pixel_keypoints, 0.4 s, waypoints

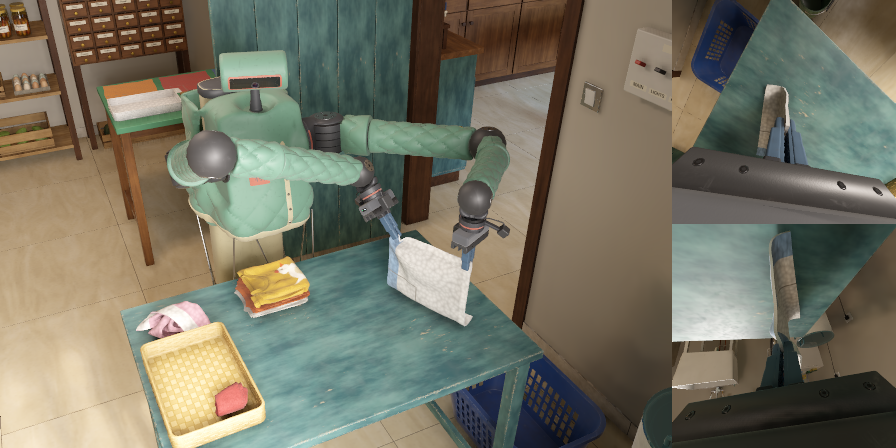R 172 29 1934, 51 86 3, 66 -41 63, 3. L 351 109 1800, 1 84 54, -66 41 -63, 3. Base. Camera 1282, -1 -84 -54

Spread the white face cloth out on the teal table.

R528485496548540498550537496 L623530496619587498621583495 B500500500
